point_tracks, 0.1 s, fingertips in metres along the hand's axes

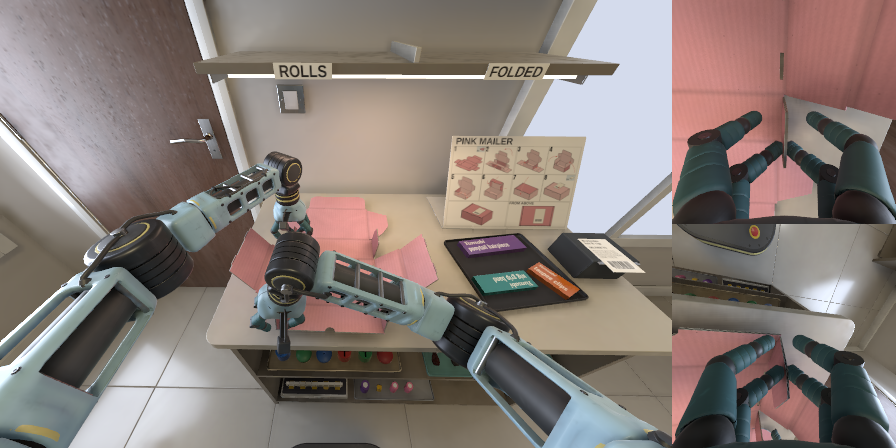R -125 195 470, -30 64 71, -94 -8 -33, 18, tips 19 -17 131, 19 17 131, -19 8 130, -19 -7 129. L -122 37 664, 0 75 67, -100 -1 1, 45, tips 18 31 131, 19 -31 131, -19 -7 129, -19 7 129. Base. Head 0 41. Camera 525, 0 -75 -66
0: (283.2, 292.1, 0.385)
1: (284.3, 315.5, 0.476)
2: (265.9, 316.5, 0.464)
3 thumb: (0.019, -0.017, 0.131)
4 index: (0.019, 0.017, 0.131)
5 middle: (-0.019, 0.008, 0.130)
6 ring: (-0.019, -0.007, 0.129)
10: (288.0, 202.9, 0.584)
11: (282.7, 235.4, 0.664)
12: (304.7, 235.7, 0.663)
13 thumb: (0.018, 0.031, 0.131)
14 index: (0.019, -0.031, 0.131)
15 middle: (-0.019, -0.007, 0.129)
16 ring: (-0.019, 0.007, 0.129)
base: (0.000, 0.000, 0.000)
head: (0.000, 0.720)

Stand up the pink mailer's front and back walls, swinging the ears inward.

0: (287.3, 264.0, 0.413)
1: (285.9, 300.2, 0.489)
2: (268.2, 298.4, 0.479)
4 index: (0.019, 0.017, 0.132)
5 middle: (-0.019, -0.007, 0.122)
6 ring: (-0.019, 0.008, 0.122)
10: (288.1, 203.0, 0.581)
11: (282.6, 235.7, 0.661)
12: (304.9, 236.0, 0.660)
15 middle: (-0.019, 0.009, 0.121)
16 ring: (-0.019, -0.009, 0.122)
head: (0.003, 0.721)
